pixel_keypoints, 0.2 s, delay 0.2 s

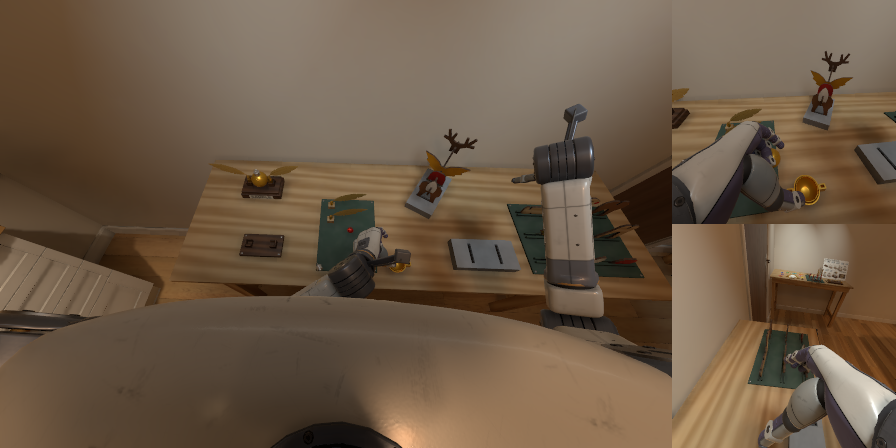R 523 -98 573, 13 0 99, 96 24 -13, 96, tips 15 -12 123, 21 106 124, 4 106 125, -13 107 122, -28 104 102. L 144 68 620, 60 31 74, 14 87 -47, 47, tips 15 -4 125, 15 -89 126, 6 -44 74, -10 -41 66, -22 -39 59. Base. Head 3 62. Camera 718, 0 -47 -88

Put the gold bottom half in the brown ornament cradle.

R749426501679434500728448501i500500500r500500500 L541535551559564560553536551t500500500i500500500m500500500r500500500l500500500 B500500500 E499499
